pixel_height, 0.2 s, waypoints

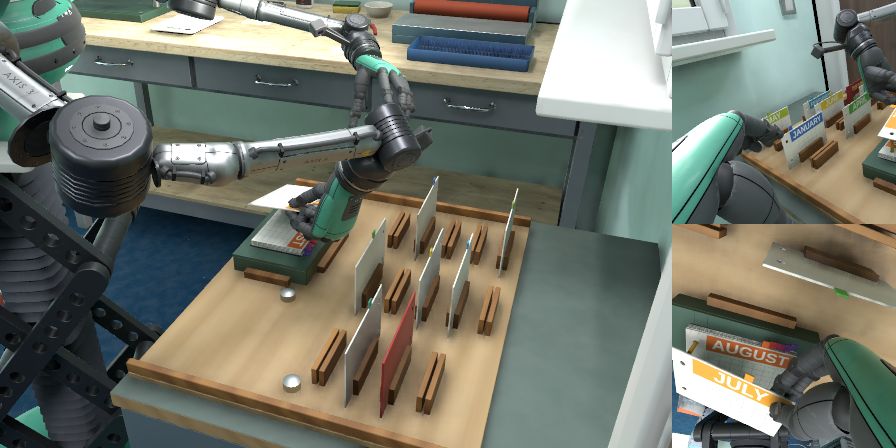R -58 466 819, -75 27 60, 12 95 -27, 0, tips 15 41 124, 23 54 125, 6 52 126, -10 43 56, -22 41 51. L 64 443 1108, -11 78 -62, -59 45 67, 96, tips 15 12 123, 21 -106 124, 4 -106 125, -13 -107 122, -28 -104 102. Base. Camera 580, 0 52 86, 100 0 0

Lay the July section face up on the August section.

R297209109500500499500t502521491i498491496m499488493r500500500l500500500 L372117137
